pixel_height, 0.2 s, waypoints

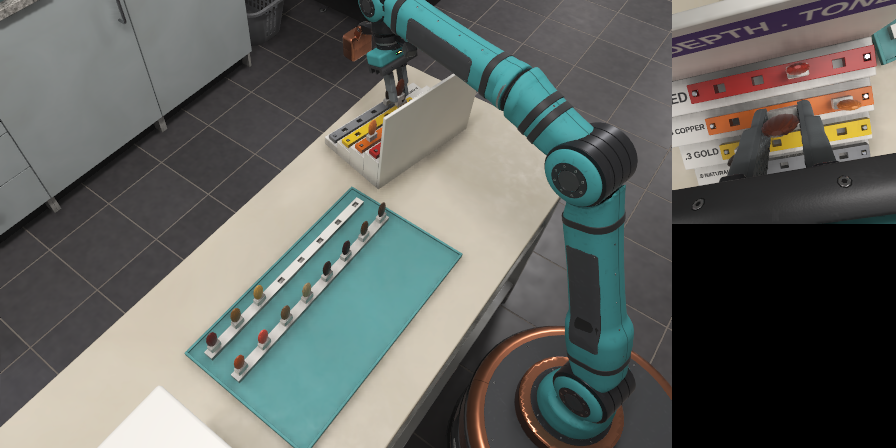R 151 903 1024, 22 94 -26, -75 0 -66, 25. Base. Camera 1096, 0 81 58, 100 0 0

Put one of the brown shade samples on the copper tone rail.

R402098154501501500492 B500500500
